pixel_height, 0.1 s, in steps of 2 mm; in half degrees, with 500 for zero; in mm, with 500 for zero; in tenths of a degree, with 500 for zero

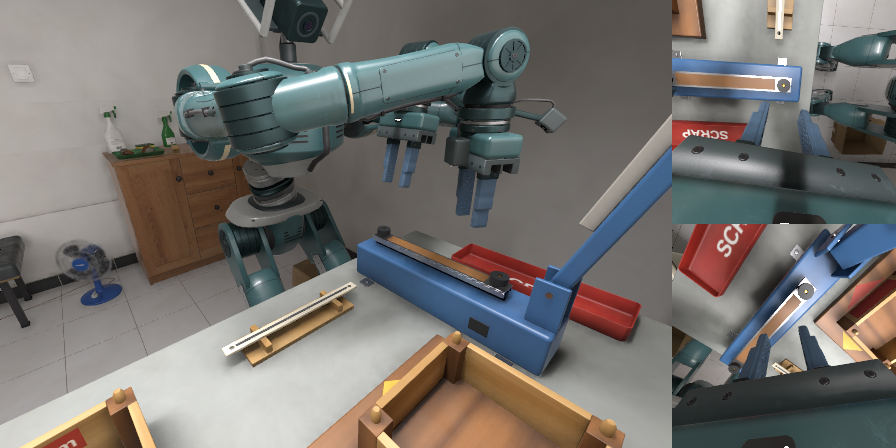R 203 178 437, 2 100 -1, 10 -1 -100, 39. L 115 164 587, -16 98 -12, -52 3 86, 39. Base. Camera 1149, -1 40 91, 100 2 0

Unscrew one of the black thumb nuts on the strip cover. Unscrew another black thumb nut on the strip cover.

R489221479501509503500 L389187484509506487500
